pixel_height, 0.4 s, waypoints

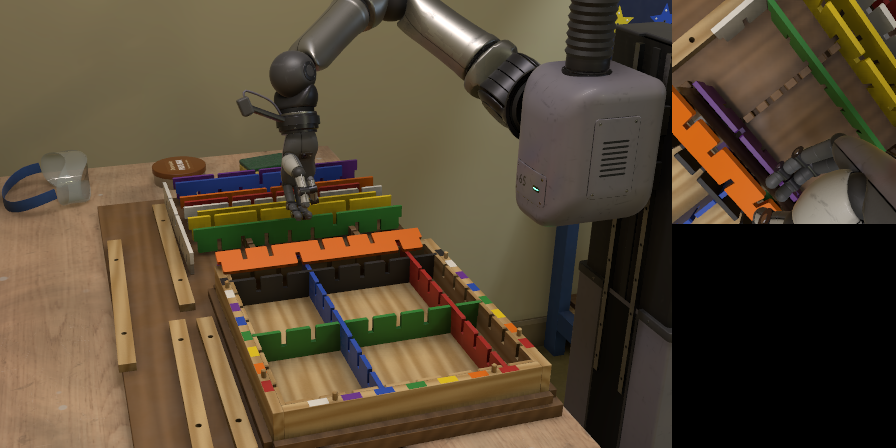R -48 509 1221, 24 52 -82, -15 86 50, 16, tips 13 23 104, 20 52 105, 5 51 105, -8 34 55. Base. Camera 636, 0 40 92, 100 0 0

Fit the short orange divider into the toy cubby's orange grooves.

R302217110494500498496t500504500i500500501m500499499r499500500 B500500500
